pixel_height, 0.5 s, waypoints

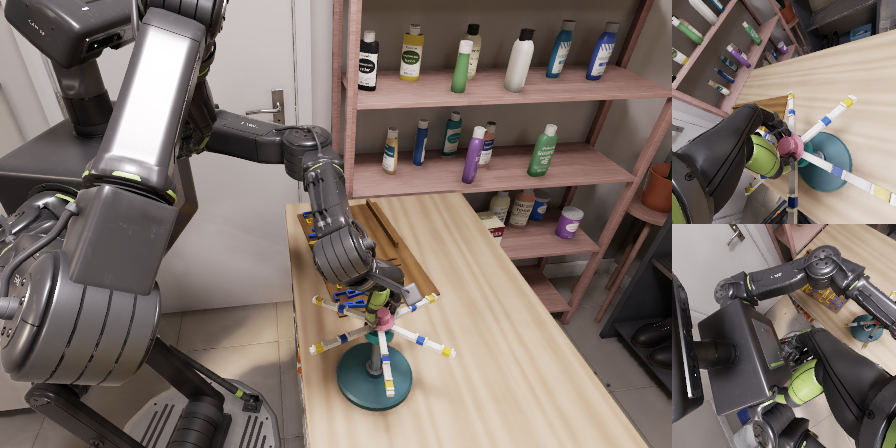R -247 231 540, -82 57 12, 51 60 62, 49, tips 15 15 124, 21 79 125, 4 79 125, -12 80 122, -27 82 110. L 92 570 517, 0 100 0, -61 0 -79, 30, tips 15 -24 124, 24 -69 125, 7 -69 125, -10 -40 66, -21 -39 60. Base. Camera 759, 1 59 81, 100 -2 0

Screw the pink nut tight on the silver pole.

R147122528500500500501t500500500i500500500m500500500r500500500l500500500 L381312189500542500482t501484496i499508498m500508498r500500497l500500497 B500500500
